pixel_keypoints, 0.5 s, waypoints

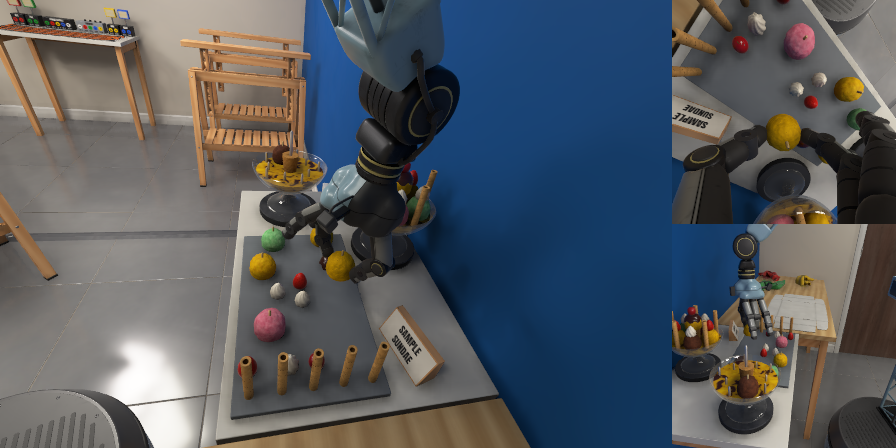R 11 59 514, -24 72 65, -73 -58 37, 42, tips 0 -34 175, 30 101 174, 0 31 178, -30 96 176. Camera 462, 12 -80 -59

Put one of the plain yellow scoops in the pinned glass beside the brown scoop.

R509361647500457633496433641t500515496i500495502m500476493r500499500
